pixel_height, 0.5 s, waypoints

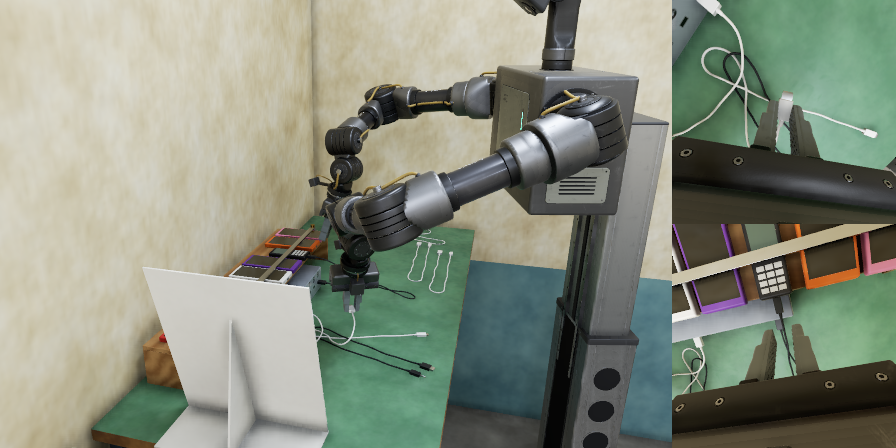R -35 560 1520, -30 95 9, 28 0 96, 20. L 36 640 1233, -5 95 30, 98 -1 18, 15. Base. Camera 732, 0 33 94, 100 0 0

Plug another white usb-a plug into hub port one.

R324233173500499499500 L314311092499399501485 B500500501
